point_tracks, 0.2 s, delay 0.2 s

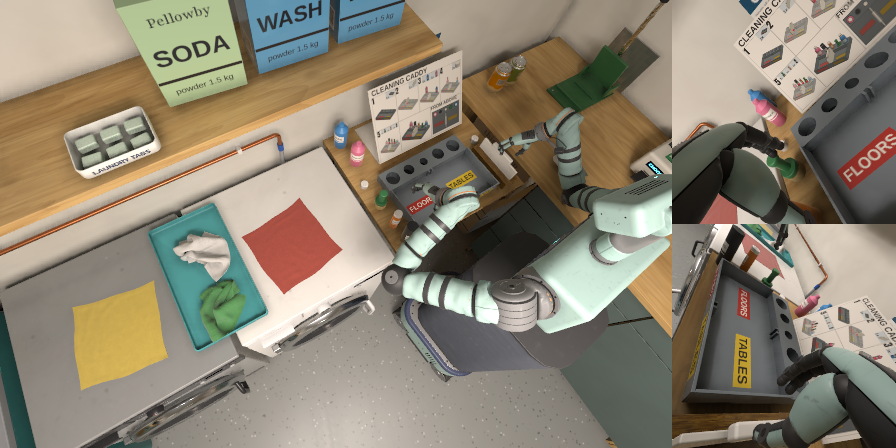R 633 -259 1316, -5 39 92, -99 -13 0, 44, tips 13 11 104, 18 68 105, 3 68 105. L 298 -77 1196, -4 39 92, 59 76 -29, 81, tips 13 10 103, 18 -89 104, 3 -90 105. Base. Camera 1234, 4 -39 -92
0: (526.6, 131.1, 1.206)
1: (517.7, 152.9, 1.316)
2: (500.1, 150.6, 1.316)
3: (0.013, 0.011, 0.104)
4: (0.018, 0.068, 0.105)
5: (0.003, 0.068, 0.105)
10: (435.9, 181.8, 1.086)
11: (435.1, 211.1, 1.181)
12: (415.1, 188.6, 1.211)
13: (0.013, 0.010, 0.103)
14: (0.018, -0.089, 0.104)
15: (0.003, -0.090, 0.105)
base: (0.000, 0.000, 0.000)

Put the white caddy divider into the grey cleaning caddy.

0: (525.9, 128.5, 1.211)
1: (516.7, 148.4, 1.325)
2: (500.1, 150.0, 1.318)
10: (435.8, 181.8, 1.086)
11: (435.1, 211.1, 1.181)
12: (415.0, 188.6, 1.211)
